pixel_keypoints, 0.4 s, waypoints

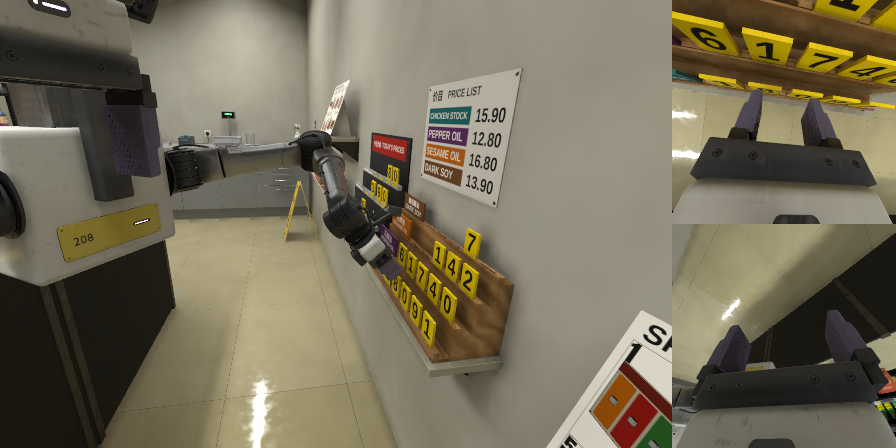R -176 -35 202, -2 95 31, -38 28 -88, 94. L 130 104 773, 64 68 35, 18 31 -93, 50. Base. Camera 454, 2 -95 -31

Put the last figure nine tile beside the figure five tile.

R166106499 L534553379574619380562593390 B500500500
